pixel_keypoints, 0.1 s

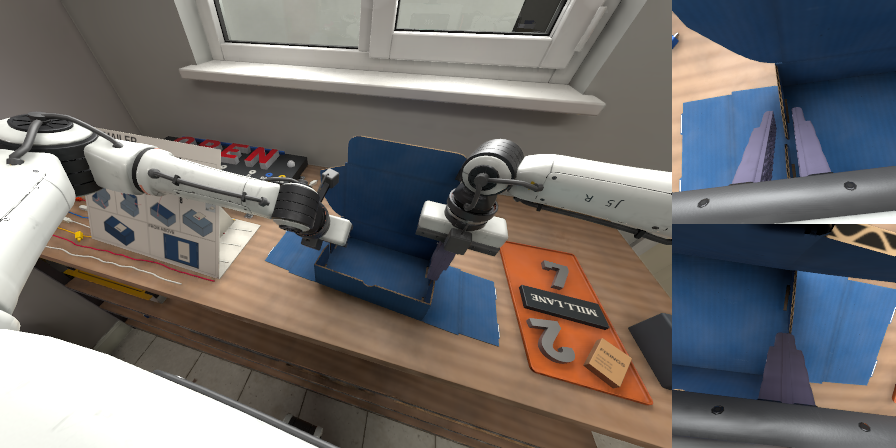R 211 104 500, 0 70 71, 92 27 -27, 0. L -9 37 592, 20 24 95, 93 26 -26, 21. Base. Camera 1276, 0 -70 -71

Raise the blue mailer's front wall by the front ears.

R616517505591569504601574504 L485496504506527492483516502 B500500500
